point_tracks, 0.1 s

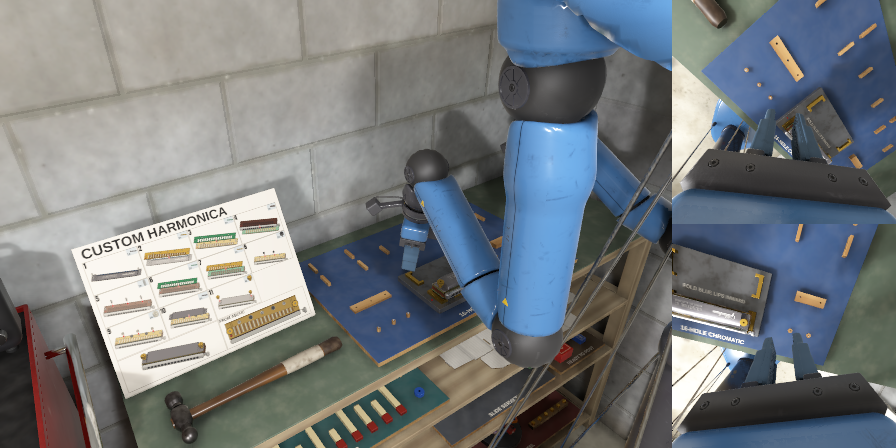R 443 -33 1175, -9 77 64, 53 -50 68, 26. L 154 71 1031, -3 75 66, 27 -63 72, 26. Base. Camera 757, -5 -86 -51
0: (540.9, 166.3, 1.099)
1: (520.2, 213.7, 1.160)
2: (525.5, 204.4, 1.191)
10: (417.6, 213.5, 0.951)
11: (411.3, 250.1, 1.048)
12: (407.7, 265.3, 1.015)
base: (0.000, 0.000, 0.000)

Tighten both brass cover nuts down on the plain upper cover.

0: (540.8, 166.9, 1.099)
1: (520.7, 214.7, 1.159)
2: (524.8, 204.9, 1.191)
10: (419.6, 213.5, 0.954)
11: (411.8, 250.6, 1.049)
12: (409.8, 264.9, 1.017)
